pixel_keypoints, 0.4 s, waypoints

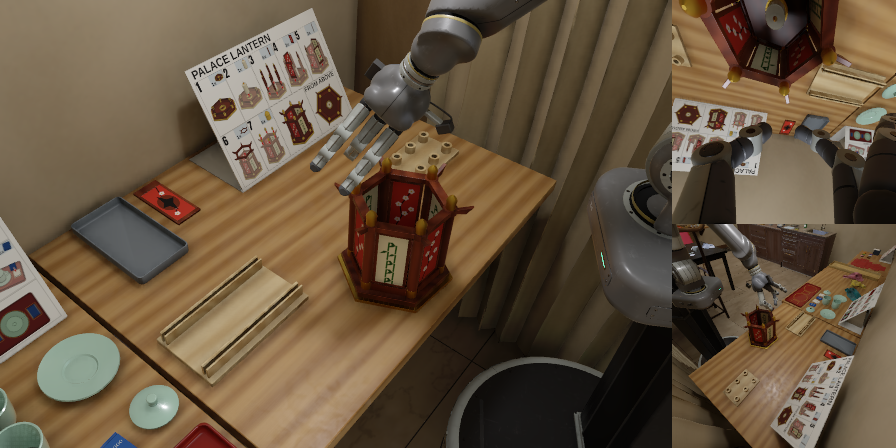R 44 -144 1099, -45 49 75, -46 59 -66, 30, tips 0 -28 176, 30 122 159, 0 25 178, -30 125 157. Base. Camera 969, 2 -72 -69

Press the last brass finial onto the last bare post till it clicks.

R559298487529356487518374490t500500500i500503497m500500500r500499500 B500500500
